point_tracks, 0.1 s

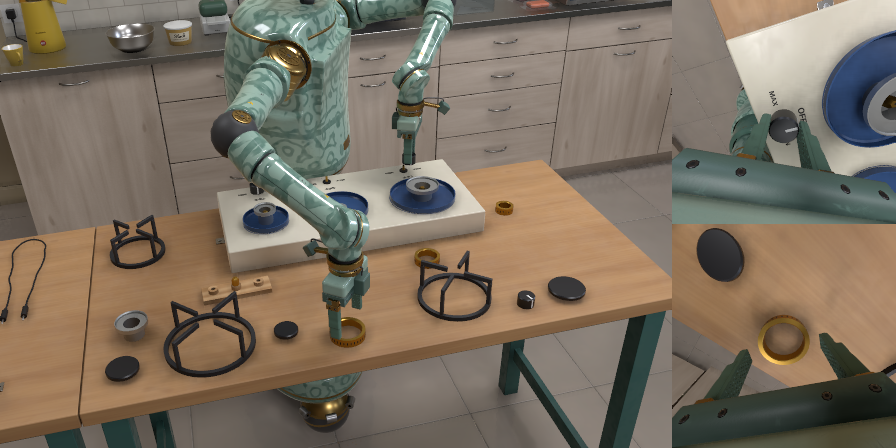R 21 185 1397, 3 84 53, 43 -49 76, 88. L 192 -180 1849, 4 85 53, -25 52 -82, 35. Base. Camera 947, -4 -85 -53
0: (344.3, 267.3, 1.333)
1: (333.9, 333.1, 1.356)
2: (356.8, 300.6, 1.438)
10: (409.3, 111.6, 1.785)
11: (406.6, 158.9, 1.826)
12: (410.1, 149.8, 1.871)
base: (0.000, 0.000, 0.000)

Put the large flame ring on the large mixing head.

0: (344.0, 273.7, 1.339)
1: (334.2, 339.0, 1.363)
2: (357.0, 305.9, 1.444)
10: (406.6, 111.5, 1.789)
11: (404.3, 157.8, 1.834)
12: (407.3, 150.5, 1.870)
